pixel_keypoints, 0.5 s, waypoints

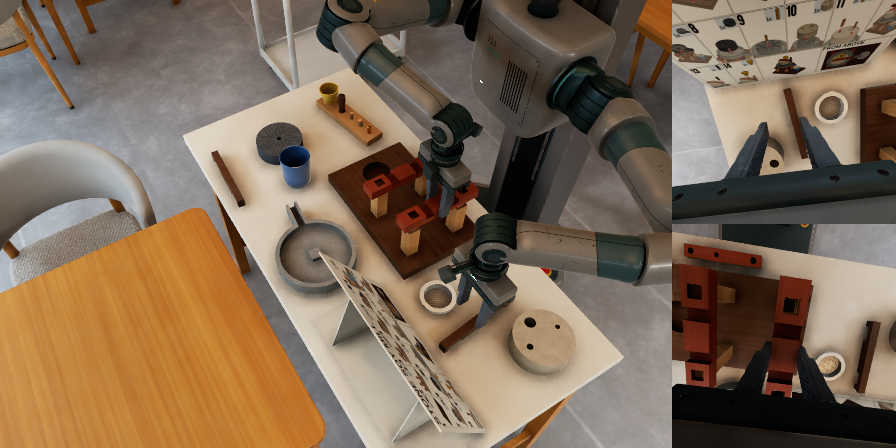R 240 -45 1376, 4 59 81, 50 69 -53, 40. L 280 177 1198, 4 59 81, -49 -69 53, 51. Base. Camera 1258, -4 -59 -81

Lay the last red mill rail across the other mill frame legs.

R604422504593462502605483506 L644582500624608500645647500 B500500500
